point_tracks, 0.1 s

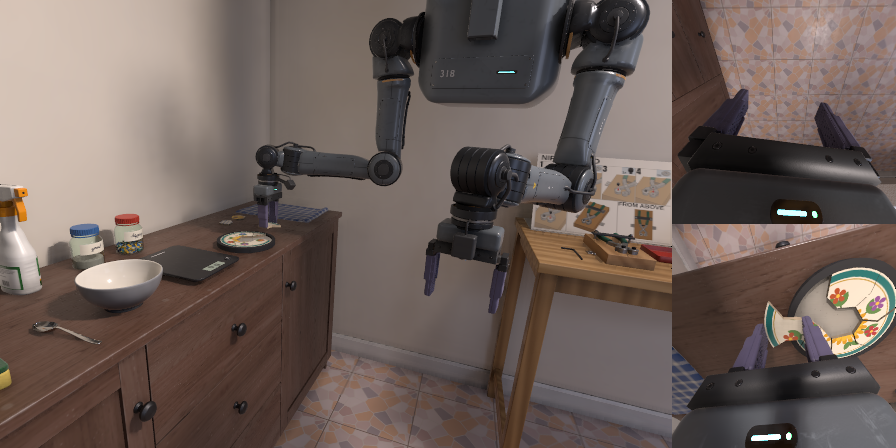R -219 -8 1185, -5 96 27, -35 23 -91, 49. L 210 119 616, -5 96 26, 86 18 -48, 94. Base. Camera 1171, 5 -96 -26
0: (267.3, 183.8, 1.153)
1: (272.7, 218.1, 1.217)
2: (261.6, 223.0, 1.154)
10: (470.0, 225.3, 0.585)
11: (495.7, 303.5, 0.588)
12: (426.4, 285.1, 0.644)
base: (0.000, 0.000, 0.000)

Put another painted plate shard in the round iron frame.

0: (264.6, 187.1, 1.128)
1: (271.6, 223.1, 1.180)
2: (256.9, 226.1, 1.138)
10: (470.0, 225.3, 0.585)
11: (495.6, 303.4, 0.588)
12: (426.3, 285.0, 0.644)
